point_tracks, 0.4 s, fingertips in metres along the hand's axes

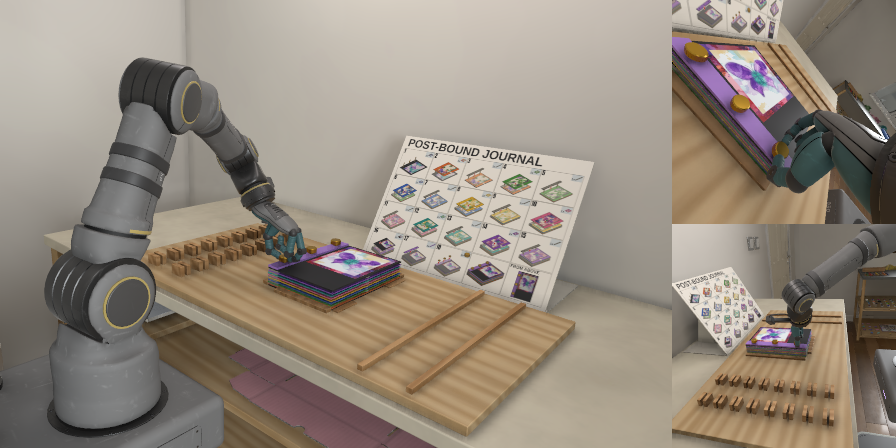R -99 71 1054, -5 96 29, 83 20 -52, 7, tips 15 25 90, 16 53 92, 6 38 53. Base. Camera 1254, 5 -96 -28
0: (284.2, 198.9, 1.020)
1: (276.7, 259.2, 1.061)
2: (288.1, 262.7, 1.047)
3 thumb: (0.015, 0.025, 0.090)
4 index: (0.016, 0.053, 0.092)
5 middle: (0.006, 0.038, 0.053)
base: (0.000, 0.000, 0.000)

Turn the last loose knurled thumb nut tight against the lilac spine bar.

0: (283.1, 198.9, 1.022)
1: (282.0, 259.1, 1.065)
2: (281.4, 262.8, 1.046)
3 thumb: (0.017, 0.036, 0.085)
4 index: (0.017, 0.042, 0.086)
5 middle: (0.006, 0.038, 0.052)
